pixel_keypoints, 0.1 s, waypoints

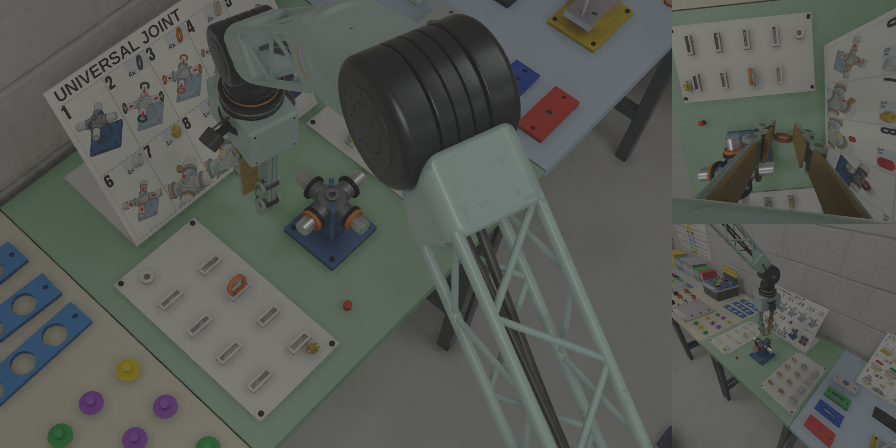R -124 -52 1497, -4 52 85, -56 -72 41, 35. Base. Camera 1359, 3 -51 -86

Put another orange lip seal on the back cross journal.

R433358508435444507434407508 B500500500
